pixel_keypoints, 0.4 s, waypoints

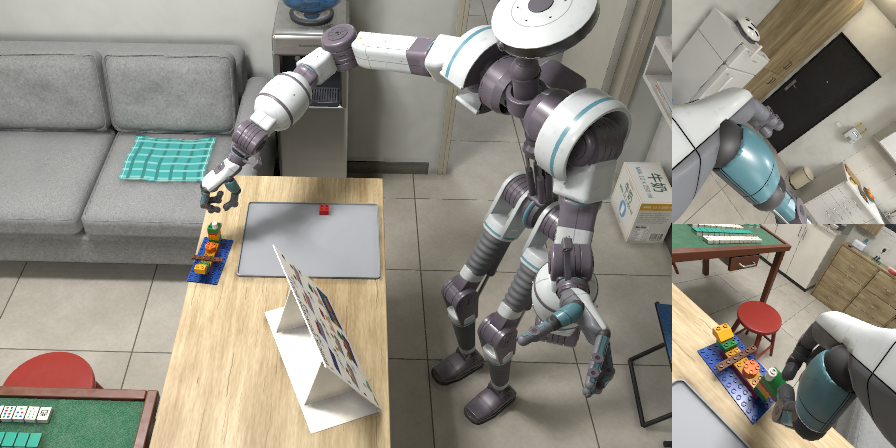R -352 -42 2204, 3 81 59, -96 20 -22, 0, tips 24 43 133, 27 71 135, 9 55 93. L 412 254 1328, -71 59 -40, -70 -49 52, 119, tips 21 14 152, 30 -130 154, 6 -130 154. Base. Camera 1616, 0 -73 -68

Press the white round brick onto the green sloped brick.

R374446491382491496376491497t500501500i500501500m500501500 L755640500688670500752736500t500500500i500500500m500500500 B500500500
